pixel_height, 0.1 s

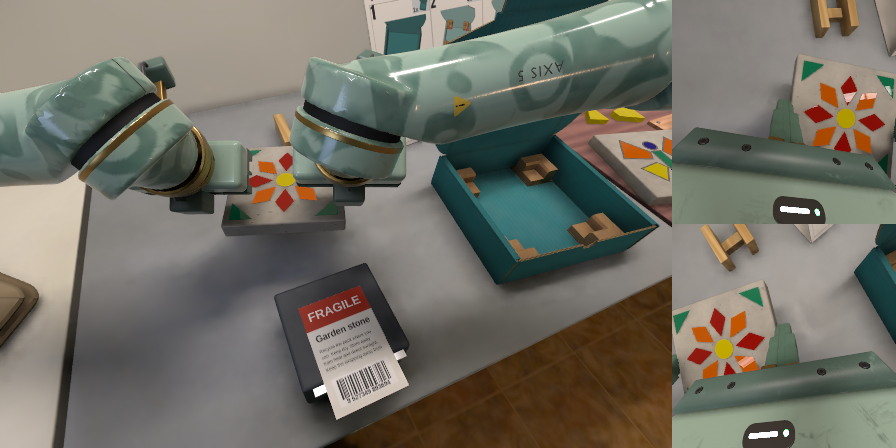R 15 296 305, 1 83 56, 100 -1 -1, 0. L -149 298 296, -2 82 57, 100 1 2, 0. Base. Head 0 52. Camera 408, 0 79 61, 100 0 0

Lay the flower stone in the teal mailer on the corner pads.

R338178117502497504501 L232184114501504497501 B498478508
